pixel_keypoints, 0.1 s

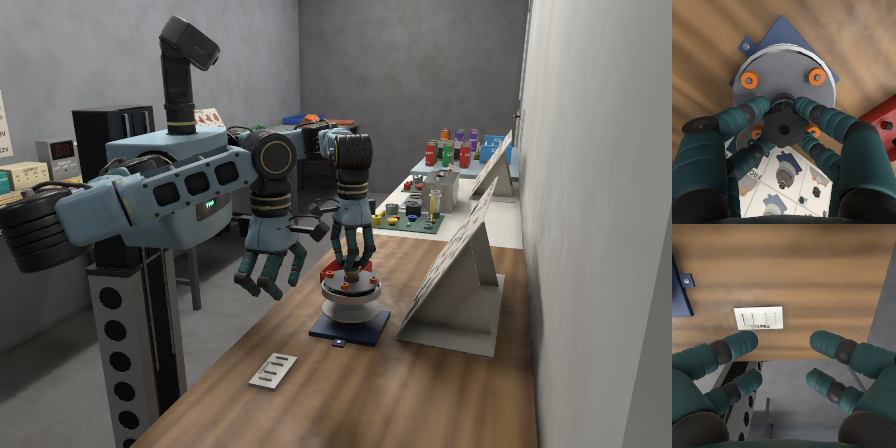R -95 110 770, 1 96 29, -35 28 -90, 37, tips 19 -26 111, 19 26 111, -19 26 111, -19 -26 110. L 32 74 1005, 0 95 30, -40 -27 87, 18, tips 19 15 129, 19 -20 131, -19 -14 129, -19 20 131. Base. Camera 517, 0 -96 -30

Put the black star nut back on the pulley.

R435494500445594497431614503t499500500i500501500m500501500r500499500 L515467500510547503520557498t500503500i500498500m500498500r500502500 B500500500
